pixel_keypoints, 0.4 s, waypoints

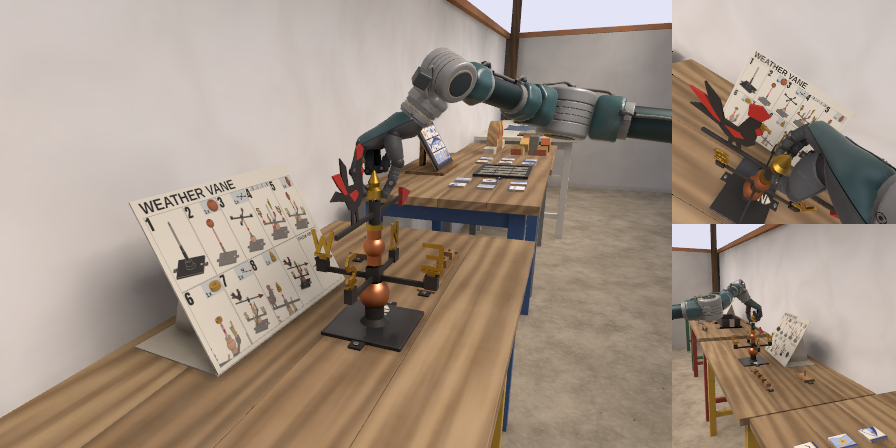R 68 -58 814, -6 99 10, -92 -10 37, 20, tips 15 29 124, 25 64 125, 6 63 125, -10 40 63, -21 39 57. Base. Camera 429, -2 -96 -28

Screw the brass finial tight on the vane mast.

R552343482541450493534446502t502515495i498491497m500491497r500500495l501501497
